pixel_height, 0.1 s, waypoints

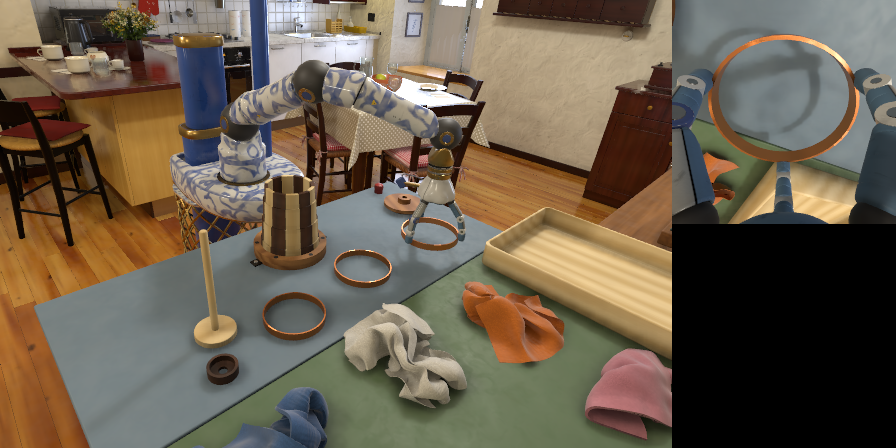R 265 539 955, 1 100 -1, 79 0 62, 140, tips 0 -79 146, 68 38 146, -68 38 146. Base. Camera 598, 2 49 87, 100 -4 0

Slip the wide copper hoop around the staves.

R409211106500500501486t500509502i482493504m521490504 B501500500
